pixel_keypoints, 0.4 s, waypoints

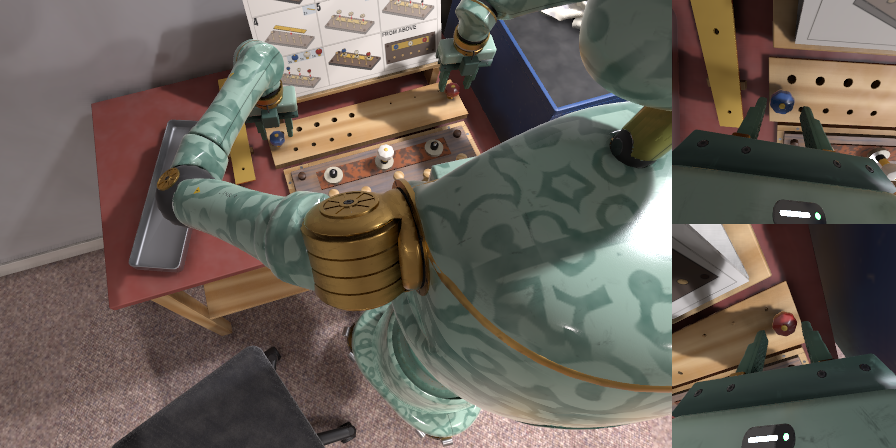R 277 -328 990, 2 38 93, 99 -12 3, 48. L -133 -207 952, 3 38 92, 99 -12 2, 48. Base. Camera 865, -3 -38 -92

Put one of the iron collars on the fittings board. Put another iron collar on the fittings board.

R623262465597321469623317469 L456328472475377475449382475 B500500500
